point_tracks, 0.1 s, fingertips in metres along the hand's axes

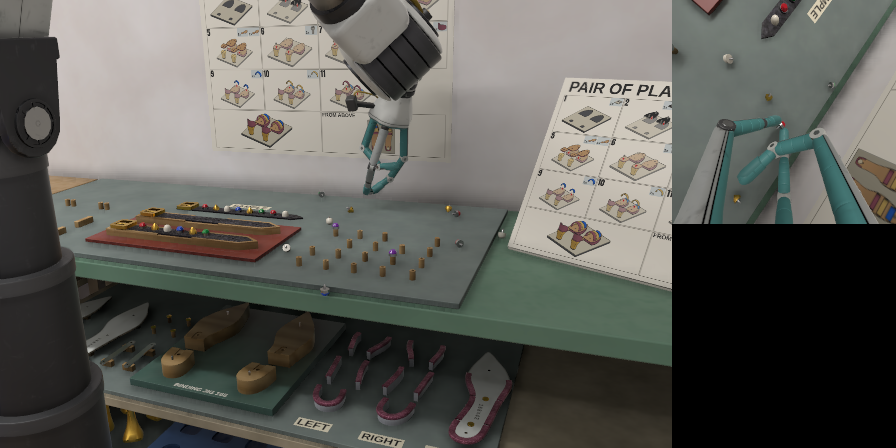R 64 -74 1252, -24 82 53, 25 -47 85, 33, tips 0 -11 200, -38 -22 123, -12 7 201. Base. Camera 361, -3 -95 -30
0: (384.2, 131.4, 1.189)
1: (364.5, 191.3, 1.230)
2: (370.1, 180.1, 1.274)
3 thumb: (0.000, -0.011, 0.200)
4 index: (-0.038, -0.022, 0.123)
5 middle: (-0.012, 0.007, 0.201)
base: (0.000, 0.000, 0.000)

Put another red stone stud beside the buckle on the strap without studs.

0: (367.6, 126.6, 1.180)
1: (348.9, 187.8, 1.211)
2: (345.7, 180.1, 1.244)
3 thumb: (0.000, -0.008, 0.199)
5 middle: (-0.009, 0.002, 0.200)
